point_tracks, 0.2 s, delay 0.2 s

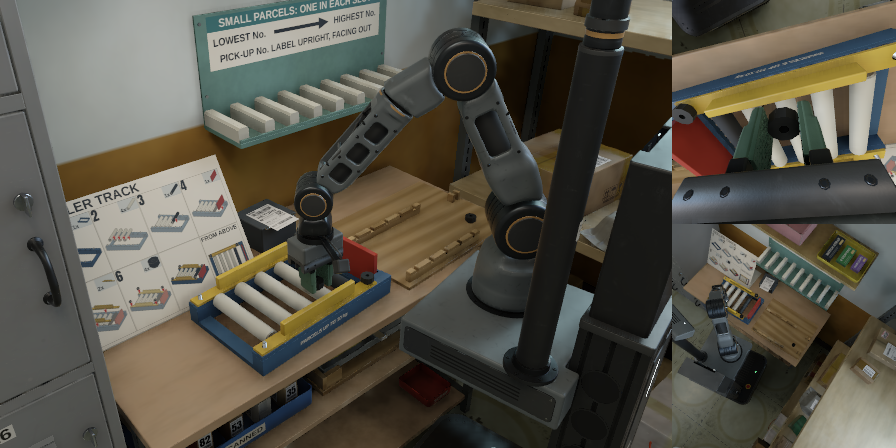R -39 110 1208, 0 86 51, -77 33 -55, 28. Base. Camera 852, 1 -86 -51
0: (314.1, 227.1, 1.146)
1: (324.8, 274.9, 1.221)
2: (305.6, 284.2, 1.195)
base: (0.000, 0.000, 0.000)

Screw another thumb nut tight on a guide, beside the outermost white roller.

0: (275.7, 248.3, 1.091)
1: (282.5, 295.7, 1.169)
2: (274.5, 308.9, 1.135)
